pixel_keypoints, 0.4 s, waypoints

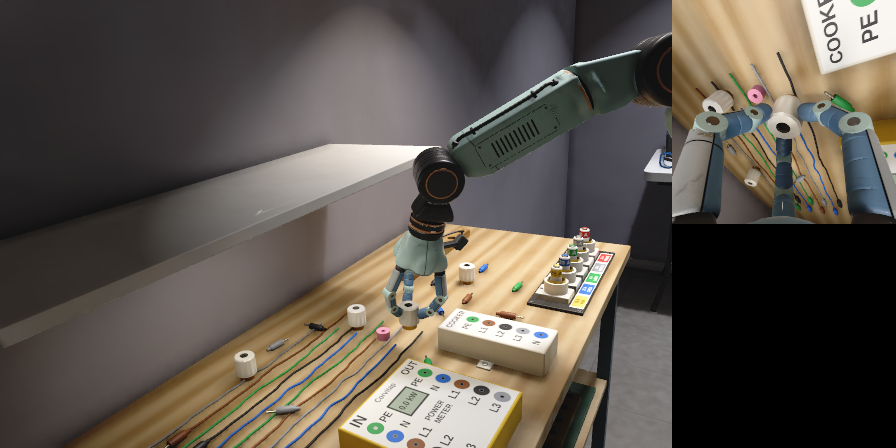R 131 147 913, -11 89 44, 1 45 -89, 31, tips 0 -22 146, 20 12 146, -21 12 146. Base. Camera 514, -9 -95 -30

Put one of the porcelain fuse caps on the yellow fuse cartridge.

R627498543615581526621594541t500518492i477486487m523486487 B500500500
